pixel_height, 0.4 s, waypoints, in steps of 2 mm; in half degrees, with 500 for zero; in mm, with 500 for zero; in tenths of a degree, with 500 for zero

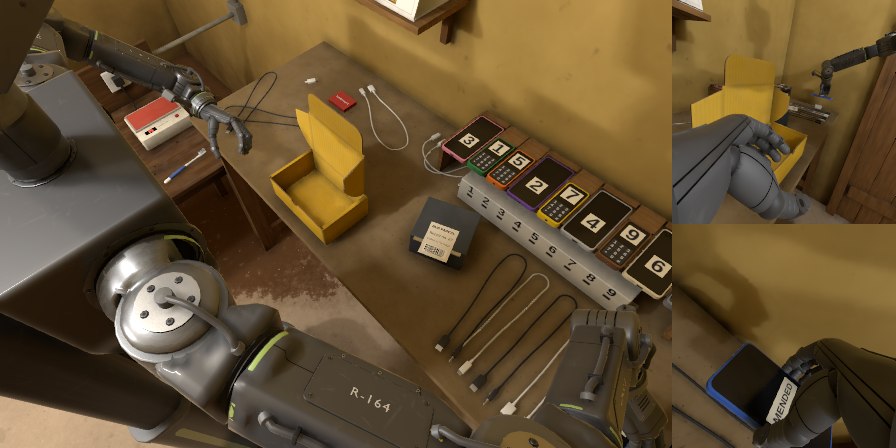R 363 709 89, -1 100 0, 65 0 -76, 62, tips 13 2 104, 17 77 105, 3 77 105, -11 77 102, -23 74 91. L -302 668 638, 10 57 -82, -98 17 0, 46, tips 13 -10 104, 18 -68 105, 3 -69 105, -11 -69 102, -23 -71 92. Base. Camera 1668, -7 84 54, 100 9 0

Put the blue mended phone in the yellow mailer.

R555374483507466506485t500523499i500488501m500495500r501495500l500501500 L229151500500500500500t500500500i500500500m500500500r500499500 B500500500
